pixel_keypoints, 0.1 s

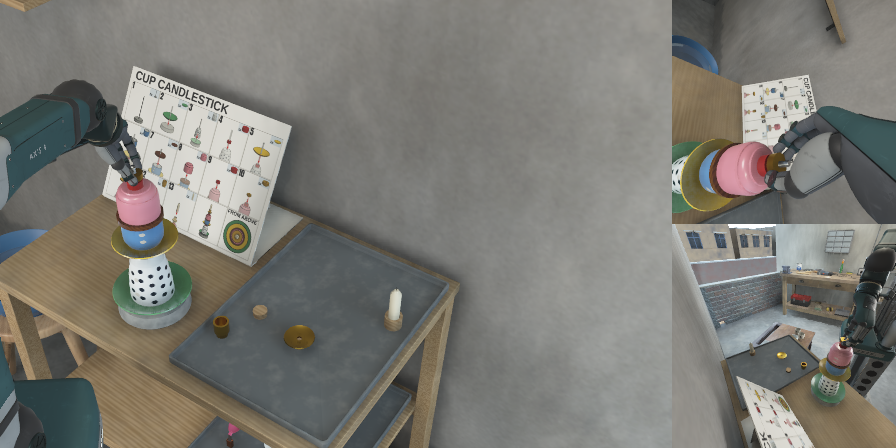R -346 -88 1347, 28 70 66, -20 -63 75, 23, tips 15 29 124, 24 67 125, 6 68 125. Base. Camera 1121, 3 -77 -64

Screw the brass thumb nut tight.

R263338500296429505296416495t503529488i498486496m499485494 B500500500
